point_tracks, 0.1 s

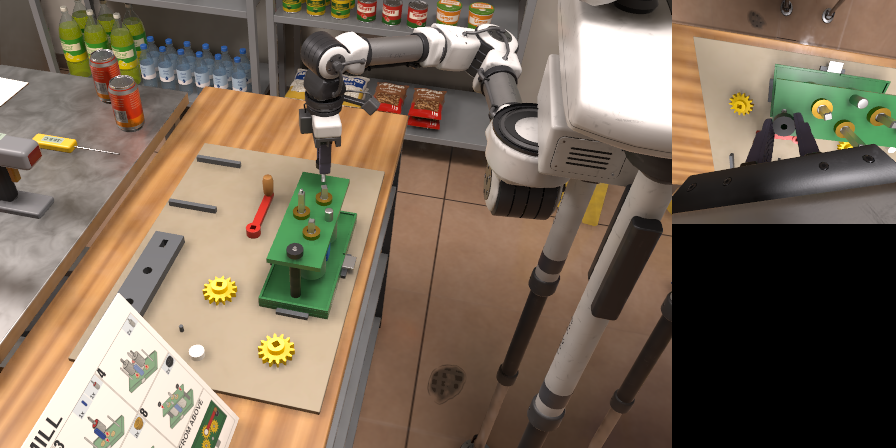R -24 -120 1243, -2 73 68, 15 68 -72, 28. Base. Camera 938, 3 -73 -68
0: (323.3, 107.2, 1.161)
1: (320.9, 153.2, 1.260)
2: (324.2, 168.3, 1.226)
base: (0.000, 0.000, 0.000)

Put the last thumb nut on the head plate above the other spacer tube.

0: (323.8, 109.2, 1.165)
1: (322.3, 159.2, 1.254)
2: (323.7, 165.5, 1.239)
